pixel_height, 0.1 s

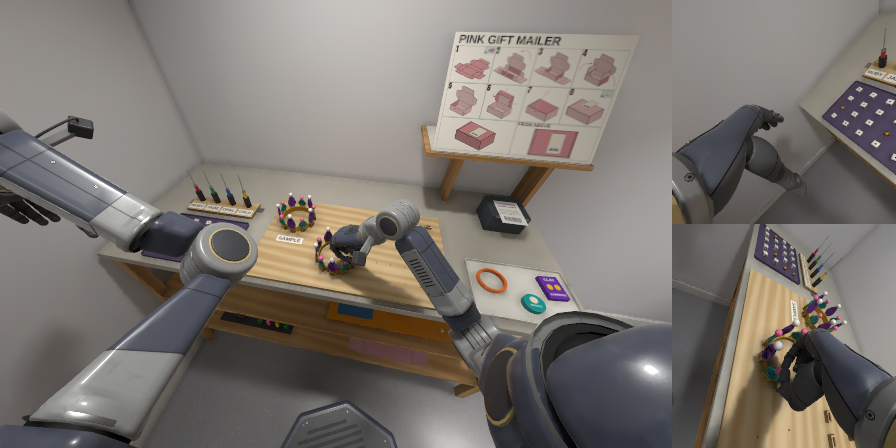R 26 525 379, 2 100 0, -82 2 57, 0, tips 17 39 103, 20 51 105, 7 43 69, -10 41 62, -22 40 56. L -509 312 315, 0 100 0, 89 0 -45, 96, tips 15 12 123, 21 -106 124, 4 -106 125, -13 -107 122, -28 -104 102. Base. Camera 592, 0 71 71, 100 0 0

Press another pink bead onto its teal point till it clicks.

R344262057499500499500t500501503i500499502m500500500r500500500l500500500 L075221279500500500500 B500500500
